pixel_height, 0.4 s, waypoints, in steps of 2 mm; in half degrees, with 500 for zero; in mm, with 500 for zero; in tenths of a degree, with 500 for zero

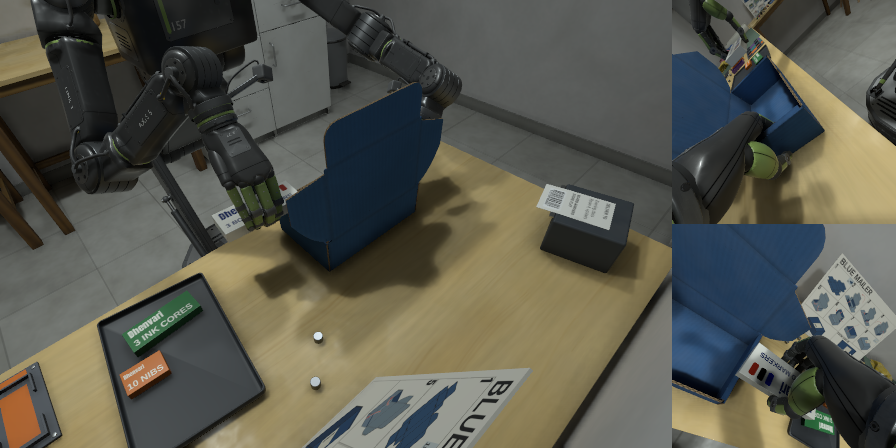R -143 415 478, -1 100 0, 61 1 -79, 51, tips 15 14 124, 21 79 125, 4 79 125, -13 79 122, -27 90 109. L 90 527 654, -1 100 -5, 77 4 63, 3, tips 16 -46 121, 21 -64 125, 4 -64 124, -12 -64 121, -28 -78 109. Base. Camera 1327, -3 70 72, 100 5 0

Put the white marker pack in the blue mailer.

R331178450500497501486t500514498i500492499m500495499r500498500l500500500 L389186400500500500497t504472483i498521491m500509496r500503499l500500500 B500500500
